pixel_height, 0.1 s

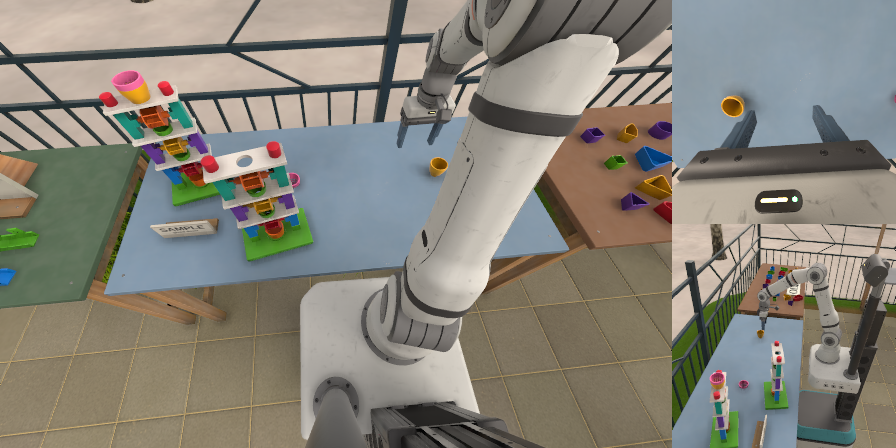R 217 491 534, -1 100 0, -99 -1 -14, 77. Base. Camera 704, 0 87 49, 100 0 0

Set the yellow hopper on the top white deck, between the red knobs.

R426143181500500499500
